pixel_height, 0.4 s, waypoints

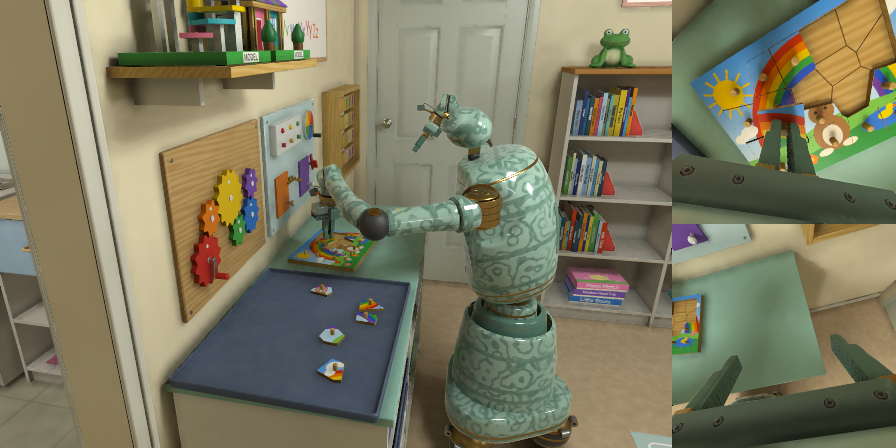R 334 389 1992, -54 83 14, 25 0 97, 110. L -34 604 1536, -5 99 9, 89 0 45, 9. Base. Camera 686, 0 34 94, 100 1 0

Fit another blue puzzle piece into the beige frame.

R416145298500500500500 L322227075501474502491 B500500500
